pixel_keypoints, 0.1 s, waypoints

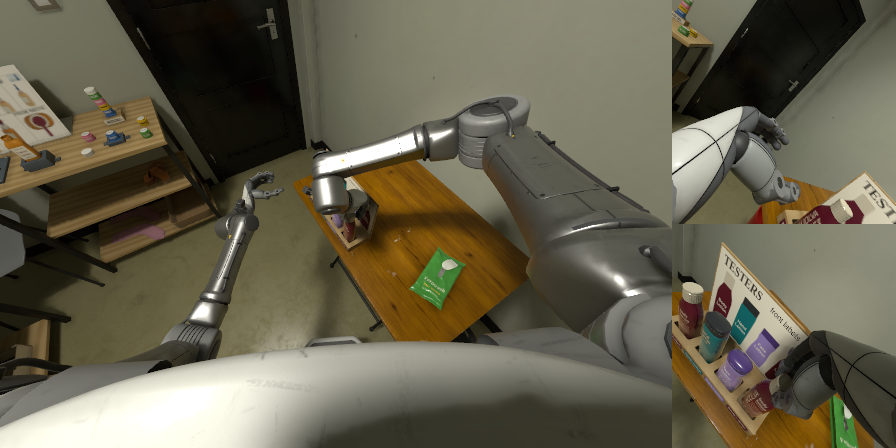R 49 -27 742, 2 55 83, 66 -63 40, 20, tips 16 32 134, 25 68 135, 6 68 135, -11 63 131. L -226 -153 831, 79 -38 48, 58 70 -41, 60, tips 12 -13 134, 25 -89 136, 7 -89 136, -11 -89 131. Base. Camera 769, 0 -55 -84

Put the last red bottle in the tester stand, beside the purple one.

R515451508511491510515484502t500526491i498485495m501490496 L407452500445448497434426503t500501500m500500500r500500500 B500500500
